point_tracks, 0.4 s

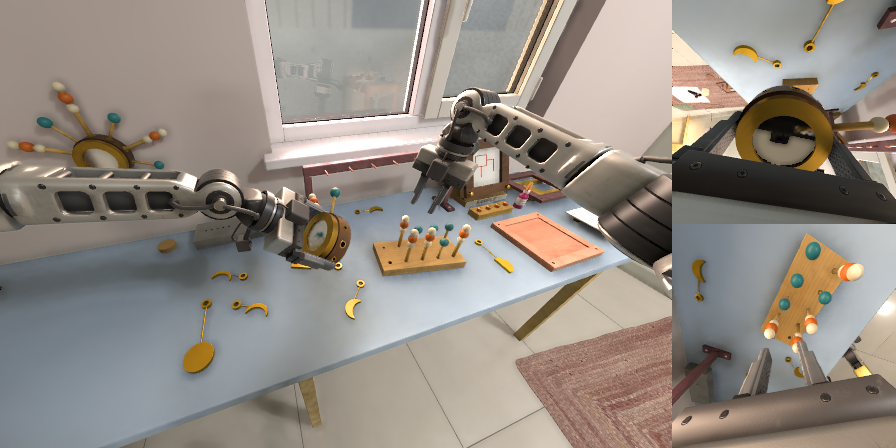R 209 -49 533, -19 76 62, 74 53 -41, 36. L -19 30 452, 73 36 58, -6 -82 58, 104. Base. Camera 487, 0 -78 -63
0: (448.6, 154.5, 0.458)
1: (412.5, 196.7, 0.544)
2: (433.7, 208.2, 0.521)
10: (272.7, 215.6, 0.382)
11: (324.8, 213.7, 0.487)
12: (326.9, 266.7, 0.416)
base: (0.000, 0.000, 0.000)

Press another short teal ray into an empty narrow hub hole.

0: (432.2, 180.0, 0.517)
1: (411.6, 214.3, 0.613)
2: (430.7, 223.6, 0.583)
10: (272.6, 214.6, 0.381)
11: (314.5, 226.7, 0.497)
12: (339.8, 249.9, 0.405)
